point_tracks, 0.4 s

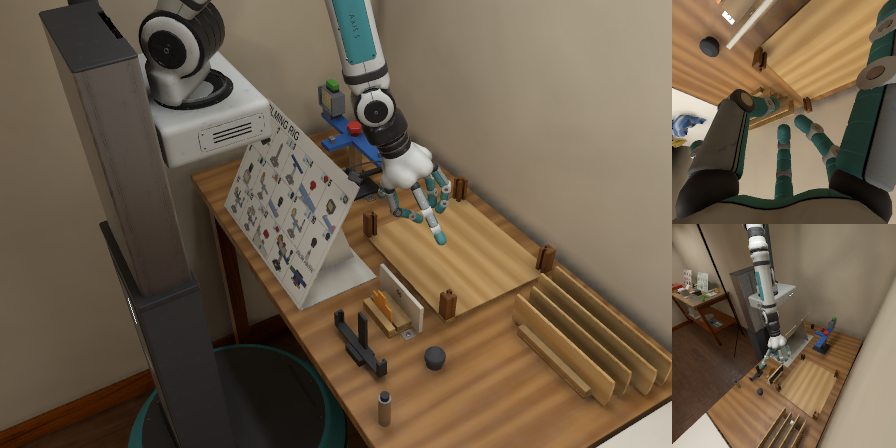R 174 -27 1252, 44 71 55, 80 -59 12, 28, tips 0 -22 146, 113 -36 129, 13 18 146, -13 17 147, -111 -36 130. Base. Camera 1024, -4 -77 -64
0: (401.8, 160.4, 1.186)
1: (416.4, 215.9, 1.249)
2: (436.1, 201.3, 1.254)
3: (0.000, -0.022, 0.146)
4: (0.113, -0.036, 0.129)
5: (0.013, 0.018, 0.146)
6: (-0.013, 0.017, 0.147)
7: (-0.111, -0.036, 0.130)
base: (0.000, 0.000, 0.000)

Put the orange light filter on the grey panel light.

0: (385.5, 207.9, 1.168)
1: (396.8, 261.7, 1.235)
2: (417.3, 247.3, 1.242)
4: (0.112, -0.037, 0.130)
5: (0.013, 0.018, 0.147)
6: (-0.013, 0.017, 0.146)
7: (-0.114, -0.036, 0.128)
